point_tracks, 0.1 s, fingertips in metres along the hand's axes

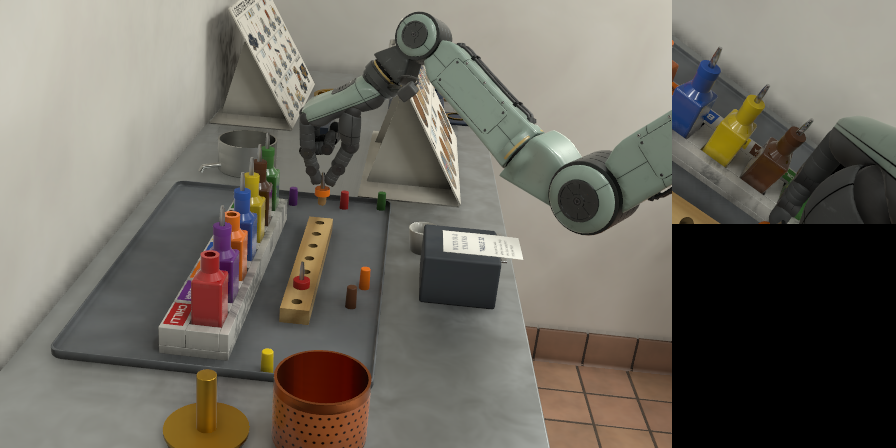R -21 -79 1362, -12 91 41, -99 -16 5, 0, tips 19 44 148, 22 66 150, 8 52 81, -14 49 72. Base. Camera 594, 6 -91 -40
0: (331.1, 100.3, 1.313)
1: (328.2, 174.2, 1.361)
2: (315.8, 172.3, 1.362)
3 thumb: (0.019, 0.044, 0.148)
4 index: (0.022, 0.066, 0.150)
5 middle: (0.008, 0.052, 0.081)
6 ring: (-0.014, 0.049, 0.072)
base: (0.000, 0.000, 0.000)

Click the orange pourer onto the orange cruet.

0: (327.9, 93.6, 1.255)
1: (325.3, 171.2, 1.303)
2: (312.3, 169.3, 1.304)
3 thumb: (0.021, 0.053, 0.146)
4 index: (0.023, 0.056, 0.148)
5 middle: (0.008, 0.052, 0.078)
6 ring: (-0.014, 0.050, 0.069)
